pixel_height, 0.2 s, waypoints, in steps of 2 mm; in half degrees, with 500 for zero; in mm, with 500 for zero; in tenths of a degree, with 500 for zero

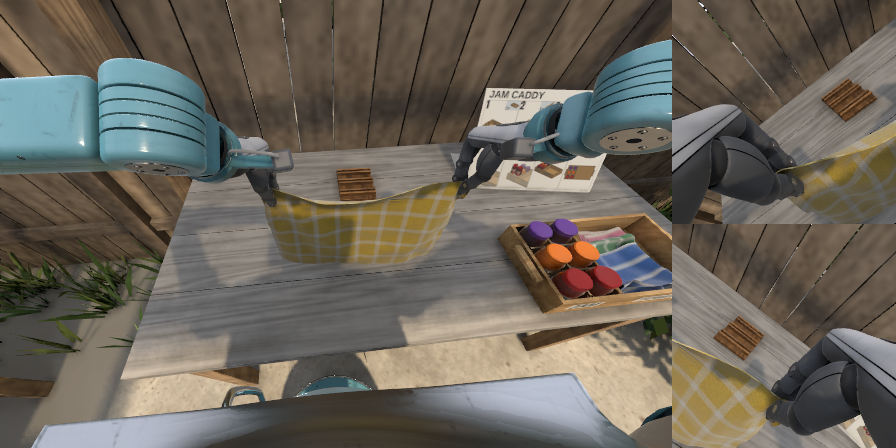R 217 295 309, -12 99 -1, -9 0 100, 0, tips 13 39 124, 21 47 124, 6 51 127. L -109 296 282, 12 99 1, 9 0 -100, 0, tips 15 -40 125, 22 -49 125, 7 -51 126. Base. Camera 1394, 0 80 60, 100 0 0

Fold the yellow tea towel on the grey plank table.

R457189541501500493500t506533483i497479489m499486492 L270201541499500507500t505463481i496524487m498512493
